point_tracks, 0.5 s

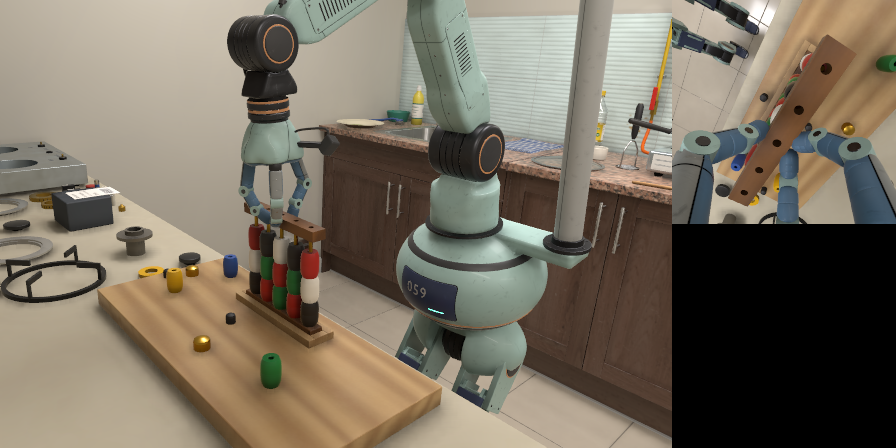R -89 -11 805, 4 93 37, -76 27 -60, 19, tips 0 -24 147, 9 11 143, -10 11 142. Base. Camera 450, 4 -95 -31
0: (270.3, 138.3, 0.760)
1: (287.5, 212.3, 0.817)
2: (266.4, 219.1, 0.793)
3: (0.000, -0.024, 0.147)
4: (0.009, 0.011, 0.143)
5: (-0.010, 0.011, 0.142)
base: (0.000, 0.000, 0.000)

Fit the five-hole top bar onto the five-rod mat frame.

0: (270.3, 146.8, 0.764)
1: (283.9, 221.1, 0.816)
2: (270.3, 225.6, 0.801)
3: (0.000, -0.017, 0.144)
4: (0.011, 0.008, 0.142)
5: (-0.012, 0.008, 0.142)
